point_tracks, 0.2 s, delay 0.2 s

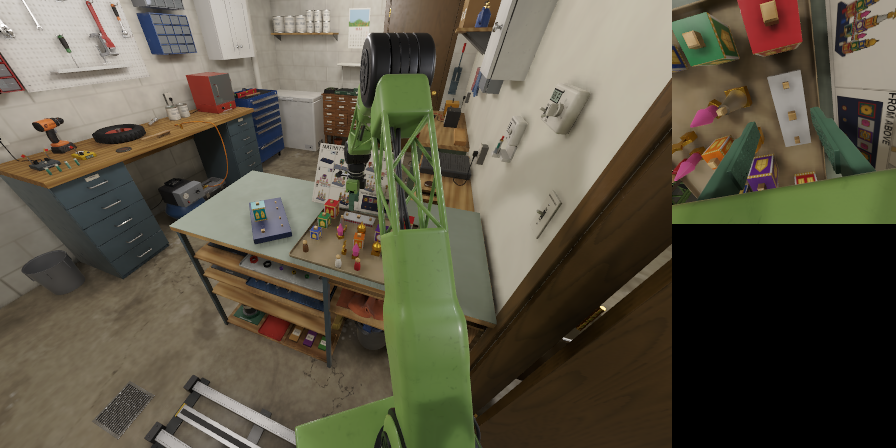R 80 -88 1082, 0 79 62, 33 -58 74, 67. Base. Head -14 38. Camera 691, 0 -79 -61
0: (354.1, 179.4, 1.008)
1: (350.0, 208.7, 1.049)
2: (355.3, 198.5, 1.114)
base: (0.000, 0.000, 0.000)
head: (-0.250, 0.660)

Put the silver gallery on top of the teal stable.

0: (359.7, 188.4, 1.034)
1: (355.2, 216.5, 1.076)
2: (360.9, 206.3, 1.140)
head: (-0.252, 0.660)
